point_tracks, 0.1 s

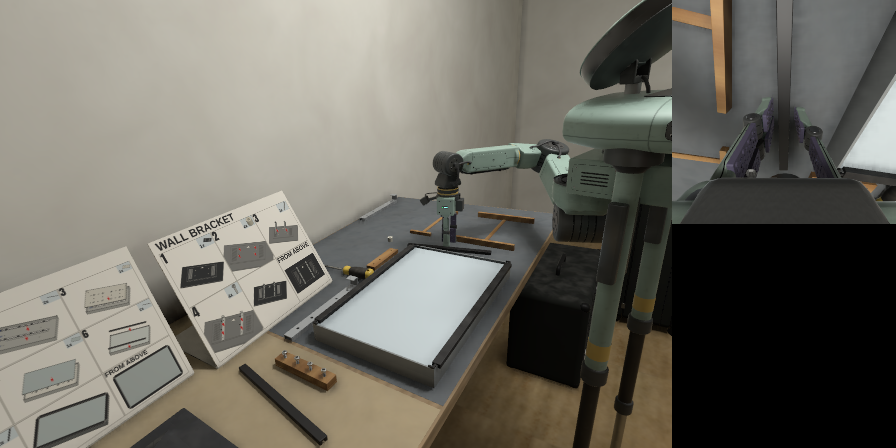R 358 48 1269, 9 94 34, -44 34 -83, 27. Base. Camera 548, -9 -94 -34
0: (446.8, 202.2, 1.228)
1: (448.2, 235.2, 1.288)
2: (445.2, 240.6, 1.249)
base: (0.000, 0.000, 0.000)

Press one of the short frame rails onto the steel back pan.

0: (446.9, 206.9, 1.233)
1: (448.1, 239.6, 1.293)
2: (445.2, 245.2, 1.254)
